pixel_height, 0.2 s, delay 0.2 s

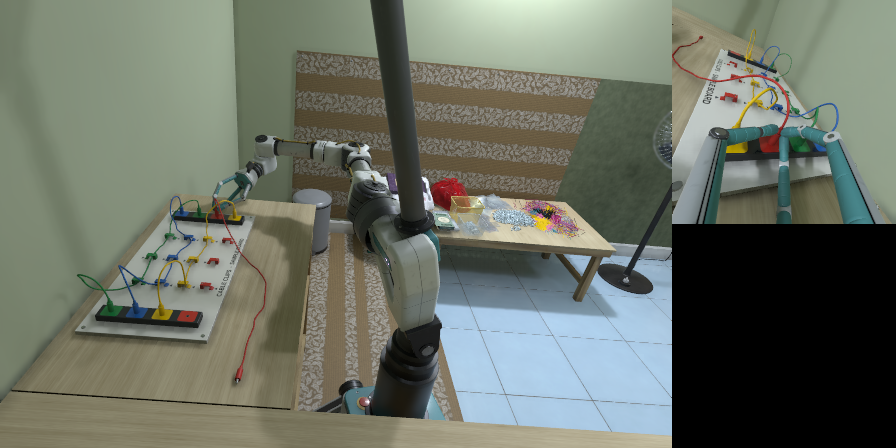R -356 671 1240, -46 30 -83, -87 5 50, 3, tips 0 -16 198, 3 -1 198, -5 3 199. Base. Camera 732, 4 49 87, 100 -8 0

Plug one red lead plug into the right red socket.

R214209048501500500499t500505499i492497497m508496497
